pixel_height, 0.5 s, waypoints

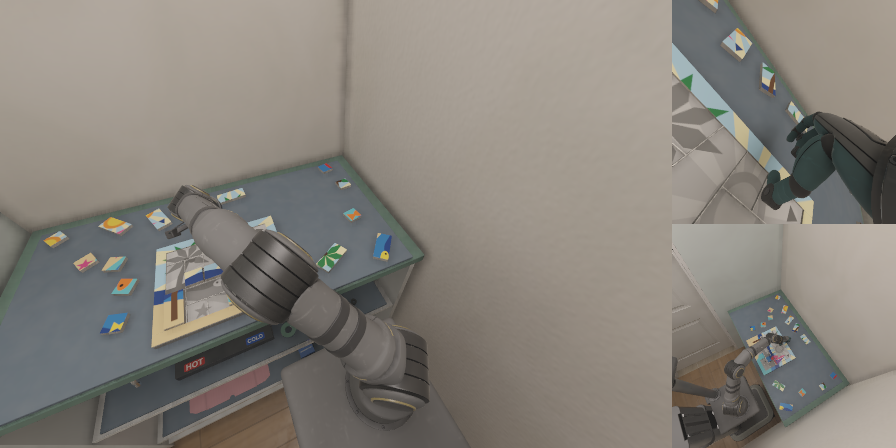R -323 525 466, 11 99 8, -39 -3 92, 30, tips 12 10 91, 13 68 91, 5 37 62. Base. Camera 583, 0 74 67, 100 0 0

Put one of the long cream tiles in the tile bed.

R226189047484501574501t500501500i500500500m500500500 B500500500
